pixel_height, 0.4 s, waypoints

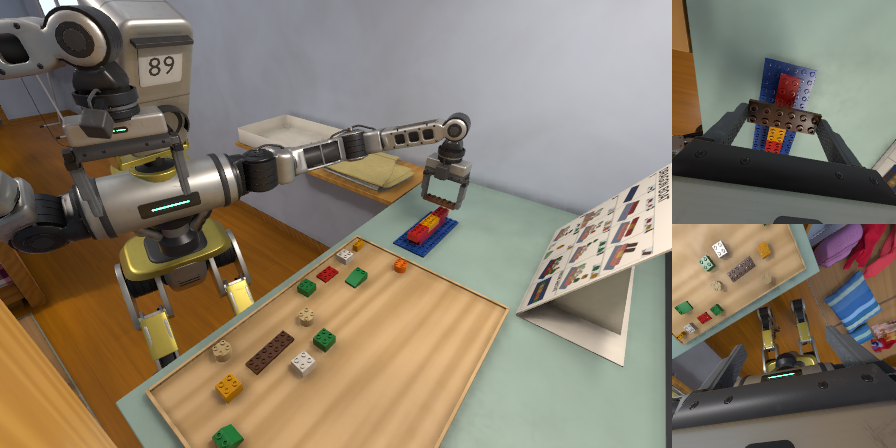R -288 244 436, 0 100 0, -83 0 -56, 110. L 309 465 833, 0 100 0, 76 0 -65, 95. Base. Camera 563, 1 56 83, 100 -1 0

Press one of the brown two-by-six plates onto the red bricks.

L438205073500500500490 B500500500
